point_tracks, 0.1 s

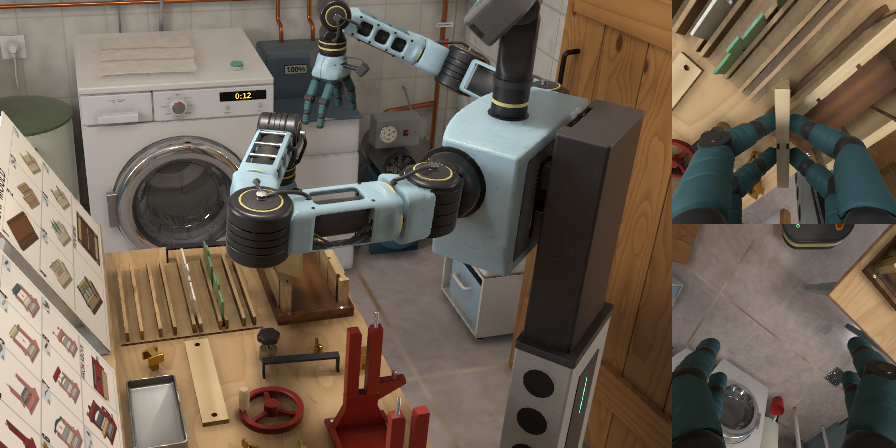R -13 -246 1963, -4 88 48, -54 39 -75, 112, tips 19 -66 131, 19 66 131, -19 66 131, -19 -66 131. L -106 39 1619, -5 88 48, 47 -40 78, 5, tips 19 10 130, 19 -12 131, -19 -11 131, -19 10 130. Base. Camera 955, 4 -88 -48
0: (330.9, 57.8, 1.905)
1: (345.1, 102.1, 2.012)
2: (312.1, 119.6, 1.914)
3: (0.019, -0.066, 0.131)
4: (0.019, 0.066, 0.131)
5: (-0.019, 0.066, 0.131)
6: (-0.019, -0.066, 0.131)
10: (277.2, 184.9, 1.562)
11: (279.9, 241.6, 1.629)
12: (272.5, 247.5, 1.609)
13: (0.019, 0.010, 0.130)
14: (0.019, -0.012, 0.131)
15: (-0.019, -0.011, 0.131)
16: (-0.019, 0.010, 0.130)
base: (0.000, 0.000, 0.000)

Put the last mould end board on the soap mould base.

0: (331.2, 57.7, 1.905)
1: (345.3, 102.0, 2.012)
2: (312.3, 119.5, 1.913)
10: (294.8, 185.4, 1.563)
11: (294.1, 242.4, 1.629)
12: (293.2, 247.9, 1.611)
13: (0.019, -0.012, 0.119)
14: (0.019, 0.021, 0.110)
15: (-0.019, 0.022, 0.109)
16: (-0.019, -0.020, 0.110)
